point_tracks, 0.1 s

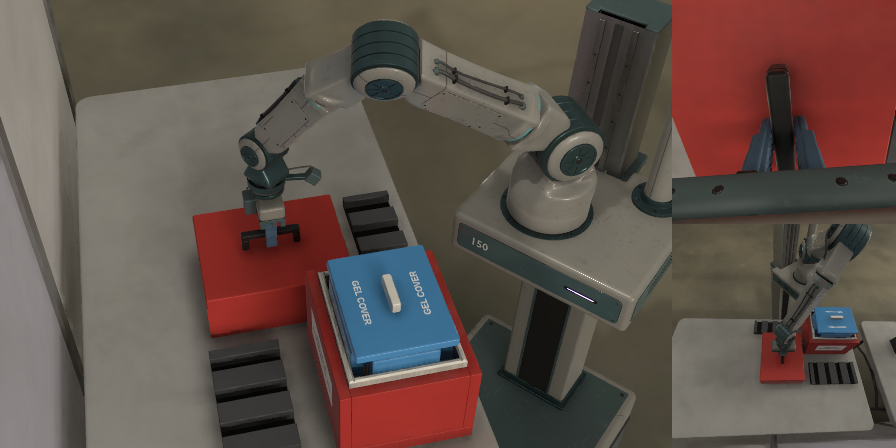R -126 22 1767, 0 71 70, 22 68 -70, 18. Base. Camera 1391, -1 -71 -70
0: (266.0, 188.2, 1.683)
1: (267.6, 227.8, 1.781)
2: (270.9, 241.3, 1.754)
base: (0.000, 0.000, 0.000)

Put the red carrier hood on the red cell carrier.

0: (265.9, 187.1, 1.681)
1: (268.3, 229.8, 1.772)
2: (270.0, 237.0, 1.758)
